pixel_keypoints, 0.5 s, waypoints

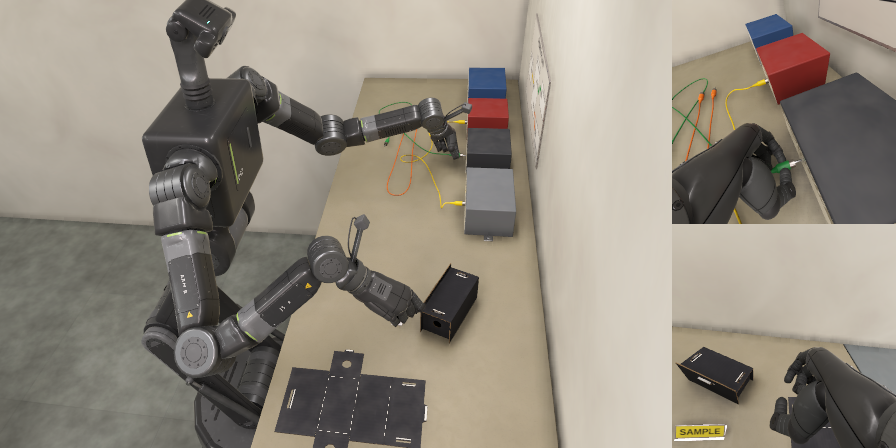R 134 171 1272, 28 46 84, 86 27 -43, 12, tips 17 28 106, 18 66 107, 6 44 74, -10 40 66, -22 39 60. L 384 -209 1954, 40 84 36, -17 45 -87, 1, tips 18 -35 106, 19 -57 108, 6 -45 62, -10 -43 56, -22 -42 51. Base. Camera 1112, -7 -78 -63

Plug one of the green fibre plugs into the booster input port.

R552589500t500500500i500500500m500500500r500500500l501500500 L609349499621402501621400497t502486492i503514490m500501501r500500501l501501501 B500500500
